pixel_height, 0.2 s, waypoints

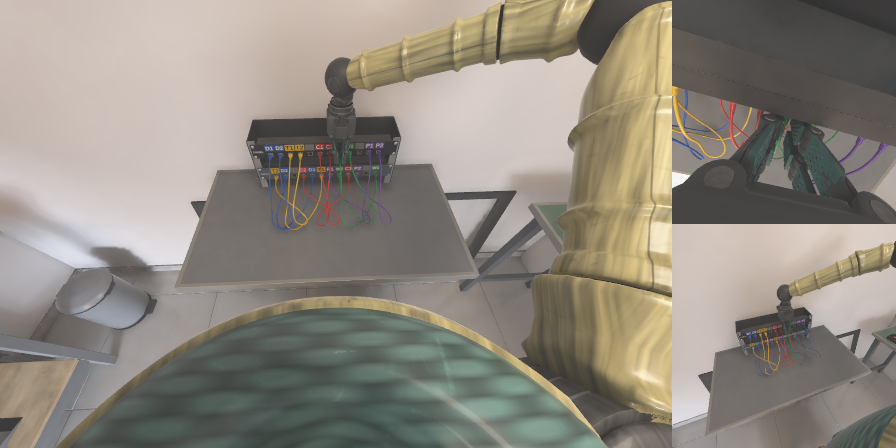R 13 493 638, -1 100 0, 100 1 3, 11. Base. Head -3 54. Camera 676, 0 81 59, 100 0 0

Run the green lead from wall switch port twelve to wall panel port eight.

R339154183501500500510 B500500500
